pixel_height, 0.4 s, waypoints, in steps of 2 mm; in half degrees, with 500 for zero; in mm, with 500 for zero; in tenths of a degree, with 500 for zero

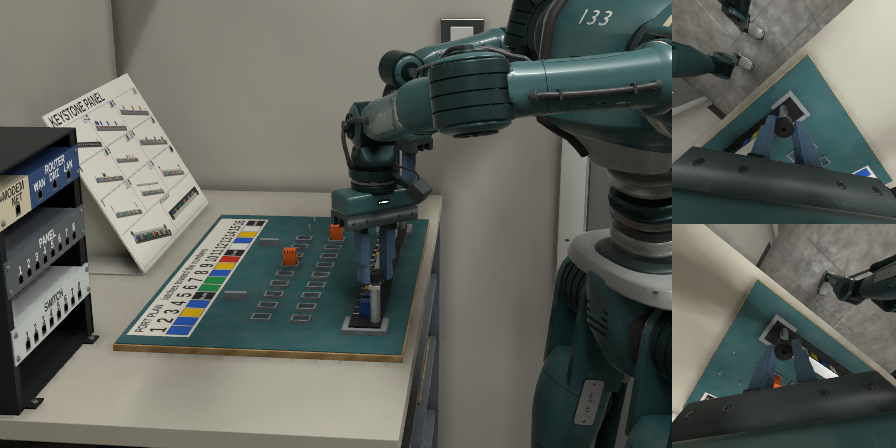R 105 510 1864, 0 100 0, 67 0 -75, 23. L 45 512 1428, 0 100 0, -88 0 -48, 25. Base. Camera 1487, -1 30 96, 100 2 0

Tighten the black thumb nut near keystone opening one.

R400187488500477499515 L373271488500477500510 B500500500
